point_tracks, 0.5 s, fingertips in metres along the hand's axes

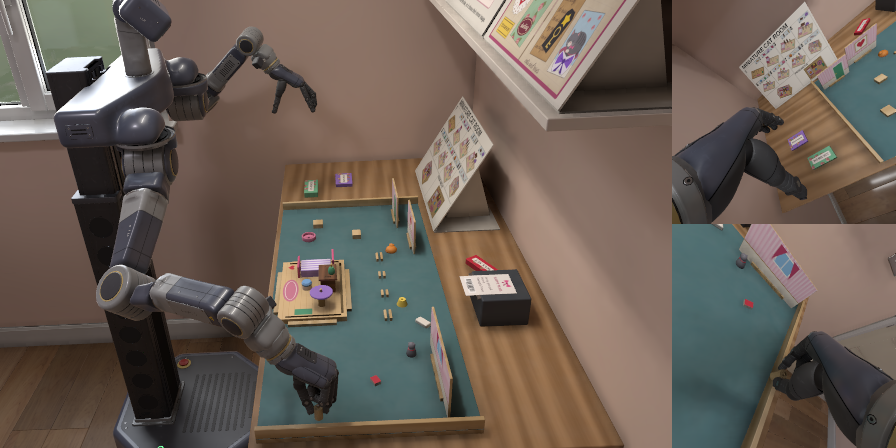R -32 332 1104, 5 94 34, 100 -5 -1, 3, tips 15 34 125, 16 60 126, 7 44 67, -10 41 60, -21 40 54. L -130 -354 1869, 4 87 49, -100 5 0, 96, tips 15 12 123, 21 -106 124, 4 -106 125, -13 -107 122, -28 -104 102. Base. Camera 1697, -4 -87 -49
0: (313.3, 348.3, 1.063)
1: (311.0, 405.9, 1.104)
2: (323.5, 405.4, 1.104)
3 thumb: (0.015, 0.034, 0.125)
4 index: (0.016, 0.060, 0.126)
5 middle: (0.007, 0.044, 0.067)
6 ring: (-0.010, 0.041, 0.060)
7 little: (-0.021, 0.040, 0.054)
10: (289.8, 69.2, 1.810)
11: (274.0, 108.9, 1.869)
12: (311.6, 107.1, 1.869)
13 thumb: (0.015, 0.012, 0.123)
14 index: (0.021, -0.106, 0.124)
15 middle: (0.004, -0.106, 0.125)
16 ring: (-0.013, -0.107, 0.122)
17 little: (-0.028, -0.104, 0.102)
base: (0.000, 0.000, 0.000)

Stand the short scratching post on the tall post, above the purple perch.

0: (313.7, 340.6, 1.077)
1: (312.0, 397.9, 1.118)
2: (322.9, 397.4, 1.118)
3 thumb: (0.016, 0.043, 0.123)
4 index: (0.017, 0.051, 0.124)
10: (289.7, 69.2, 1.810)
11: (274.0, 108.9, 1.869)
12: (311.6, 107.0, 1.869)
